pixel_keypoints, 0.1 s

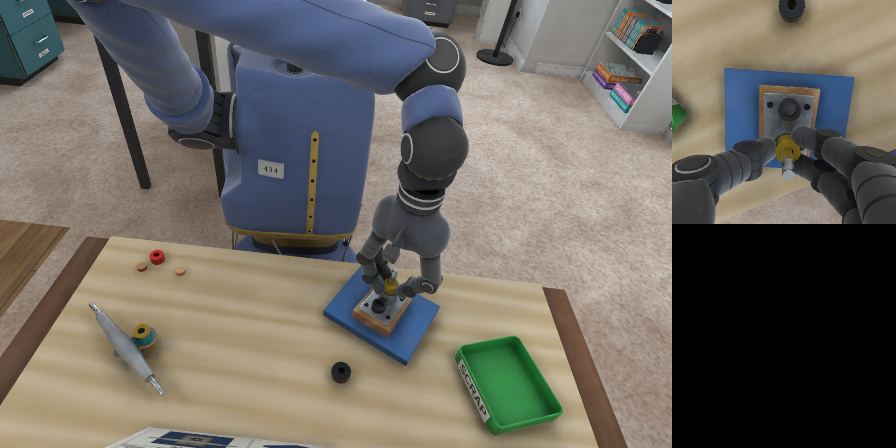R 94 96 684, -9 71 70, -83 -44 34, 12, tips 0 -18 176, 15 16 178, -15 17 178. Camera 625, 8 -72 -69

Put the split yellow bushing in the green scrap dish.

R572508497562590500551580494t500511495i500492497m500490496
